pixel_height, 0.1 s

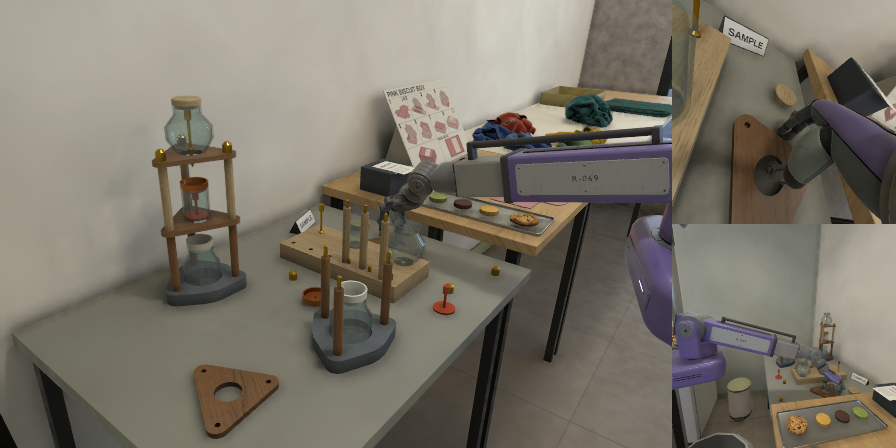R 155 572 1244, -1 100 2, -41 -2 91, 44, tips 15 18 122, 23 77 123, 6 77 122, -8 31 78, -18 32 70. Base. Camera 587, 1 40 92, 100 -2 0

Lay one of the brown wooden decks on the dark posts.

R389236013501500500481t500503500i500495500m500497500r500500499l501500500
